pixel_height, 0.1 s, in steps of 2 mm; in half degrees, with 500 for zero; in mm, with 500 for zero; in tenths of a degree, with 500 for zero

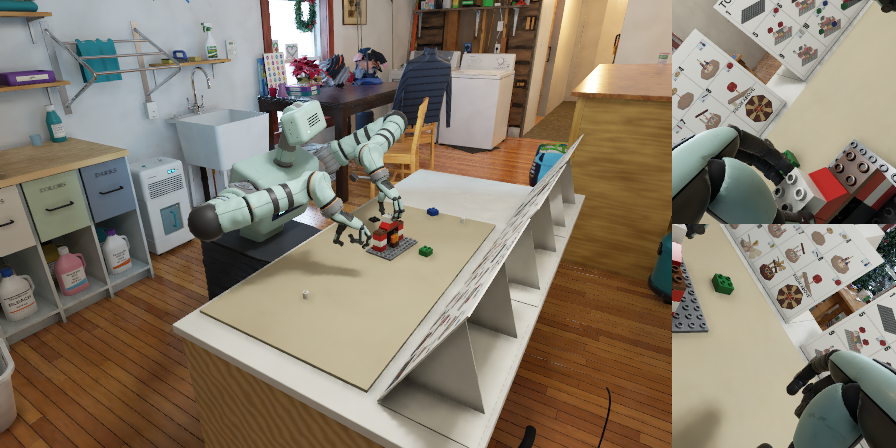R 34 549 1050, 0 100 0, 97 0 -24, 33, tips 13 8 93, 13 71 96, 5 36 62. L 157 542 1245, -1 100 -1, -74 0 68, 30, tips 13 -17 104, 19 -60 105, 5 -60 105. Base. Camera 1459, -1 41 91, 100 2 0

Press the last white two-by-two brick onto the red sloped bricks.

R358236458500486500496t500503497i500498497m500500500 L388214460500500500508t500505500i500494500m500495500 B500500500
